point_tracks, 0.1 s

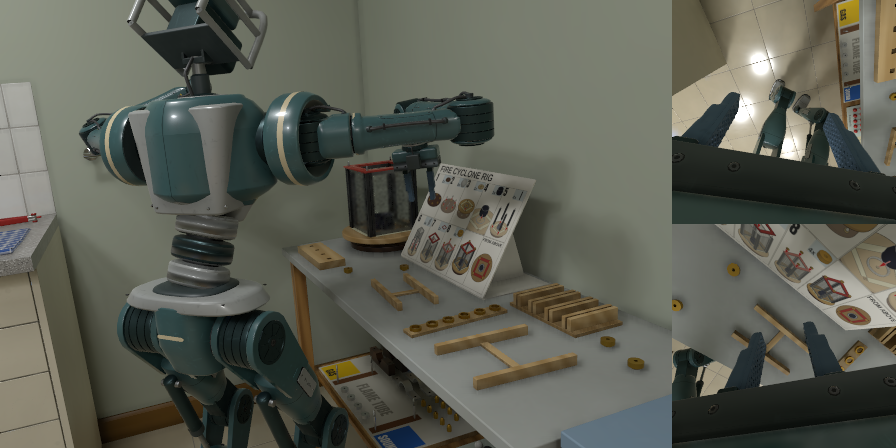R 216 -72 1424, 18 94 28, 93 -8 -35, 42. L -359 -173 1604, 8 97 23, 99 -5 -15, 91. Base. Camera 1251, -8 -97 -23
0: (414.0, 147.6, 1.391)
1: (409.0, 195.6, 1.435)
2: (433.1, 193.2, 1.413)
10: (202.6, 119.2, 1.576)
11: (227.0, 160.9, 1.596)
12: (189.7, 163.3, 1.612)
base: (0.000, 0.000, 0.000)

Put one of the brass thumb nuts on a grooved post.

0: (426.7, 156.0, 1.350)
1: (422.5, 204.7, 1.397)
2: (446.7, 203.0, 1.368)
10: (202.6, 119.3, 1.576)
11: (227.0, 161.0, 1.596)
12: (189.7, 163.3, 1.612)
